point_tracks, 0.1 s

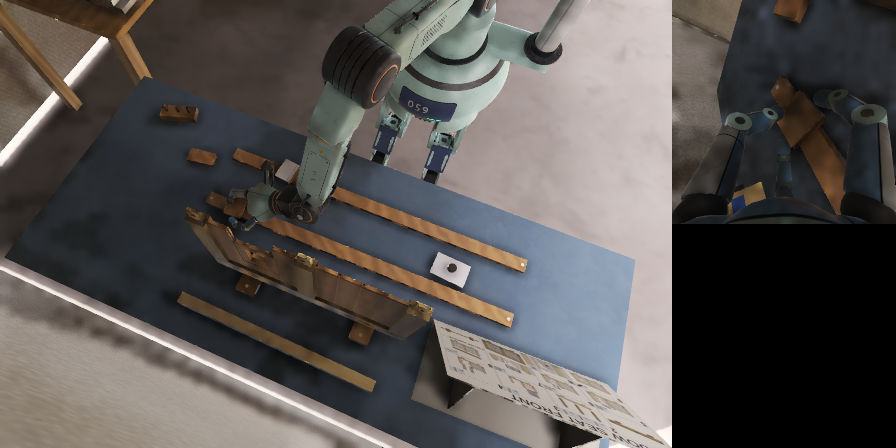R -266 -57 1084, -83 -4 56, 48 49 73, 51, tips 0 -8 147, 40 23 146, -40 23 147. Base. Camera 1026, 3 -38 -92
0: (266.5, 201.5, 1.016)
1: (223.6, 193.6, 1.058)
2: (241.4, 207.9, 1.110)
3: (0.000, -0.008, 0.147)
4: (0.040, 0.023, 0.146)
5: (-0.040, 0.023, 0.147)
base: (0.000, 0.000, 0.000)

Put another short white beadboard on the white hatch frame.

0: (266.5, 201.5, 1.016)
1: (224.5, 194.3, 1.060)
2: (240.6, 207.2, 1.107)
4: (0.035, 0.020, 0.146)
5: (-0.035, 0.020, 0.147)
